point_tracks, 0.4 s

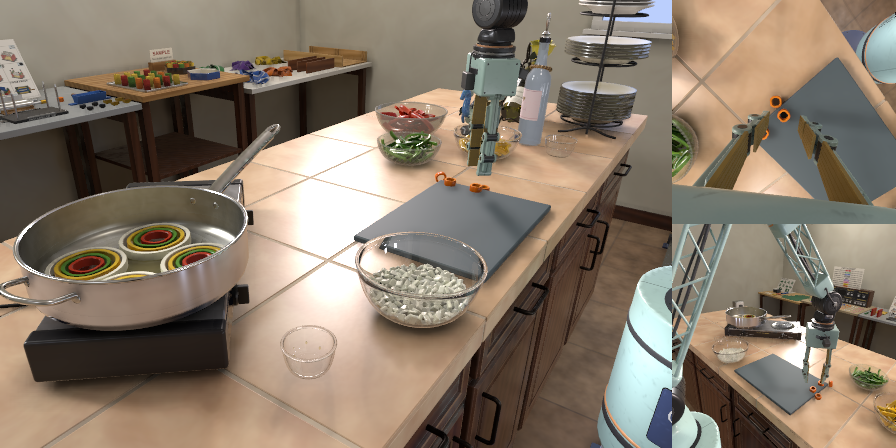R 343 -151 1258, -1 90 43, 8 43 -90, 59. Base. Camera 493, 0 -90 -43
0: (485.3, 109.4, 1.207)
1: (473.4, 154.4, 1.293)
2: (484.4, 165.0, 1.222)
base: (0.000, 0.000, 0.000)

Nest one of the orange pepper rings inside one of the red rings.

0: (483.7, 119.2, 1.215)
1: (472.9, 164.0, 1.296)
2: (481.6, 173.1, 1.238)
